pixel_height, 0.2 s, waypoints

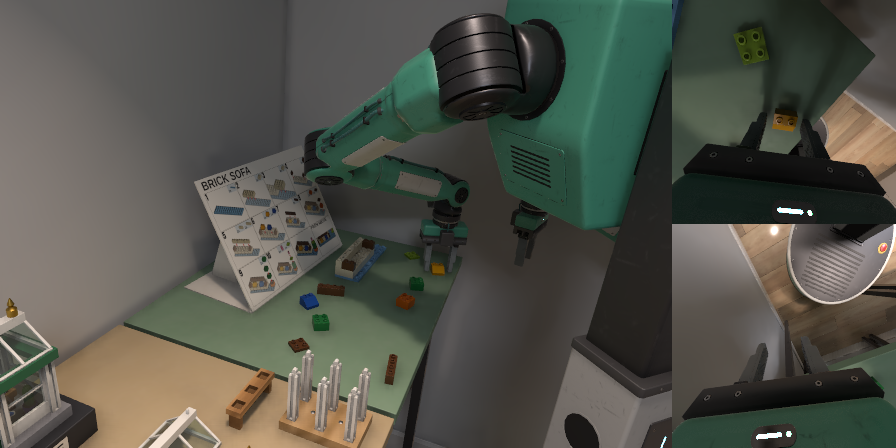R 504 526 1141, 0 100 -1, -61 0 -79, 50. L 309 589 1187, 0 100 0, 100 0 2, 50. Base. Camera 608, 3 38 92, 100 -7 0

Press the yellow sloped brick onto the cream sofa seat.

R522256083500500500500 L437265020500500500471 B500500500
